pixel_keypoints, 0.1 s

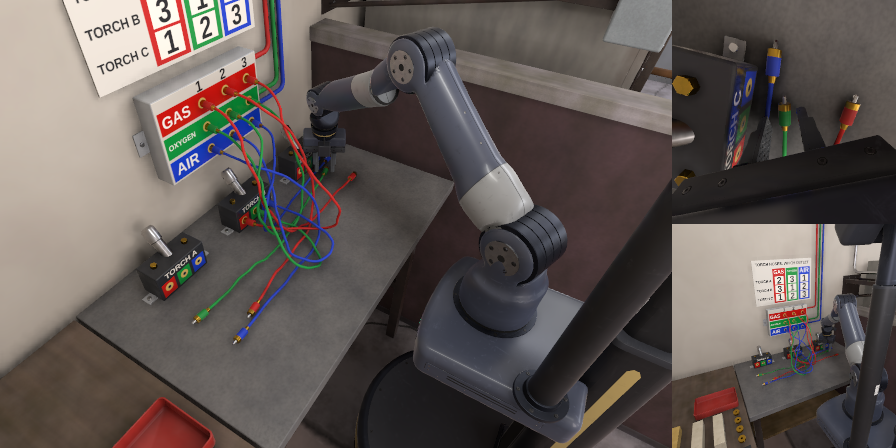R -32 -162 1217, -2 63 78, 100 1 1, 34. Base. Camera 748, 3 -73 -69

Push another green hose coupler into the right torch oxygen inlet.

R488365503478415502497415503 B500500500
